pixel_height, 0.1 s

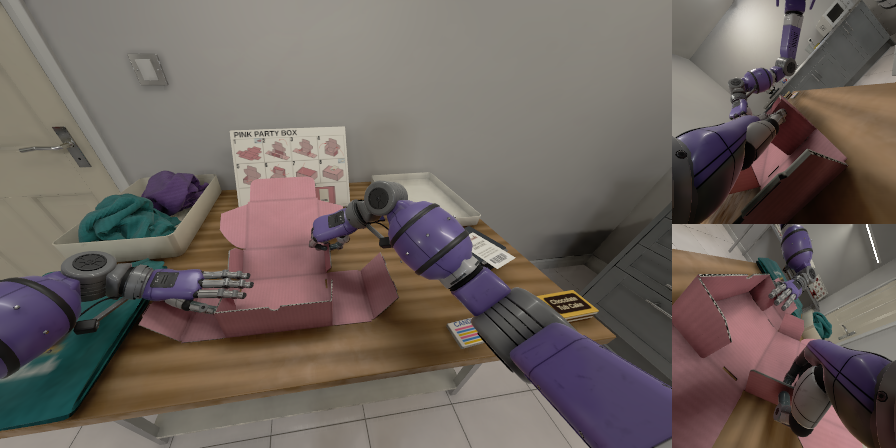R -26 396 438, -12 92 37, -99 -9 -11, 0, tips 17 36 107, 19 52 108, 6 44 75, -10 40 66. L -274 449 307, 39 89 23, -91 41 -1, 29, tips 56 -103 74, 26 -141 99, 4 -153 102, -18 -144 98. Base. Camera 463, 0 58 81, 100 0 0

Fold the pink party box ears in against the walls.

R325248066500500500500t502509493i502492493m500500497r500500497 L216308000500499505485t498499500i501516514m500501501r500500500 B500500500
